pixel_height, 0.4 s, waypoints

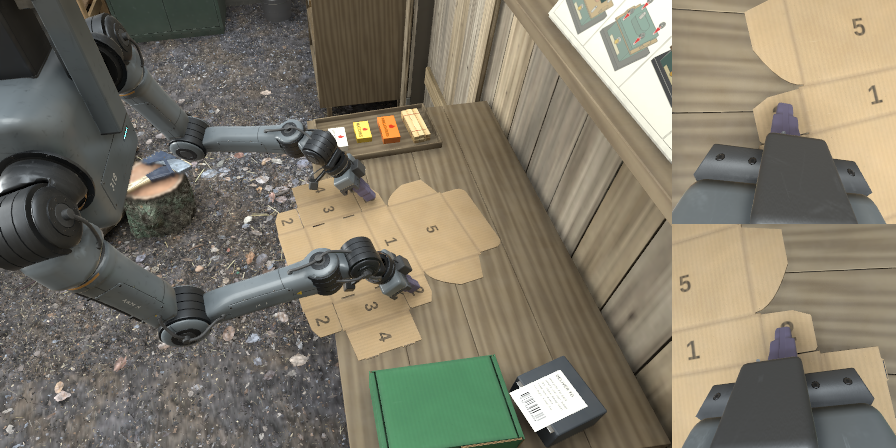R 132 967 626, 58 80 18, 29 0 -96, 0. L 46 968 920, 59 81 -3, -6 0 -100, 0. Base. Camera 989, -3 76 65, 100 5 0

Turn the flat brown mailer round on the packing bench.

R384294015499500502500 L372197016500500500501
